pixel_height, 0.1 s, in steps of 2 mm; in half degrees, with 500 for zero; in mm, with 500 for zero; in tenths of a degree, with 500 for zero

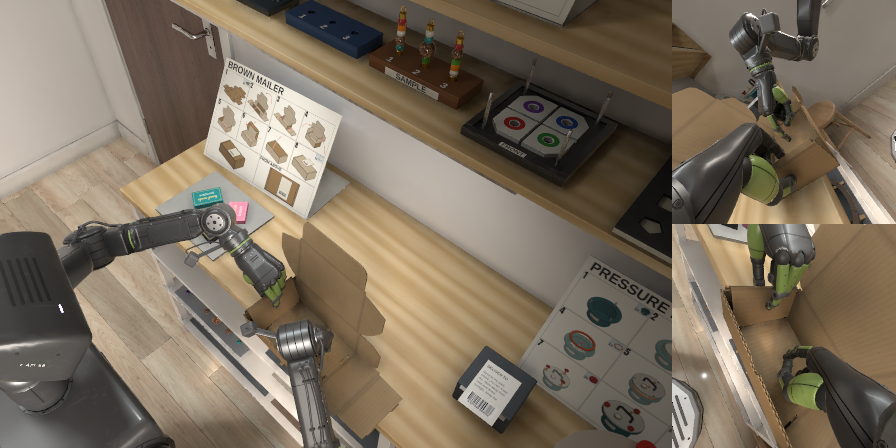R -68 1052 527, -6 98 -19, 24 19 95, 0, tips 33 78 95, 28 110 121, 5 41 64, -10 38 59, -22 37 54. L -147 1025 661, 24 96 -14, -69 27 67, 7, tips 15 -30 123, 16 -60 124, 7 -44 65, -10 -42 58, -21 -41 53. Base. Camera 1876, 0 75 66, 100 0 0

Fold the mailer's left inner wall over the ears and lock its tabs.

R304362407495500500500t500500500i499500501m500500500r500500500l500500500 L271305417503501505493t501490497i502509497m500499498r499499499l500499498 B500500500
